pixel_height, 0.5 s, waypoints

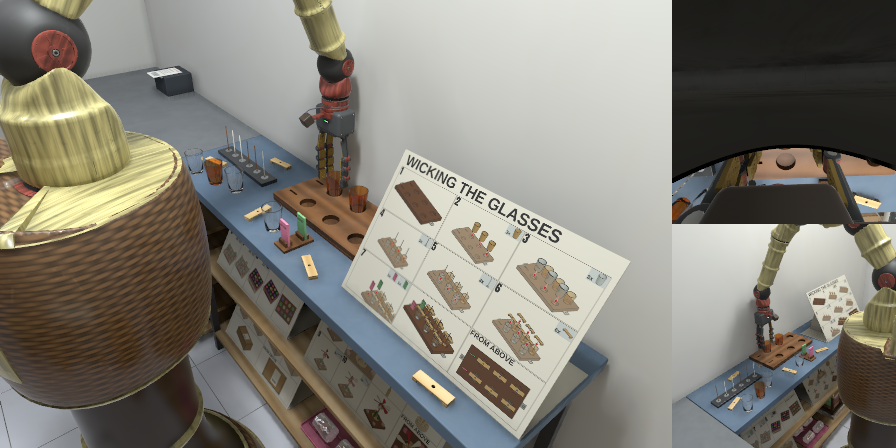R 1 595 1087, 0 100 0, 61 0 -79, 61. Camera 666, 0 57 82, 100 -1 0

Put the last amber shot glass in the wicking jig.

R325155121501500500504
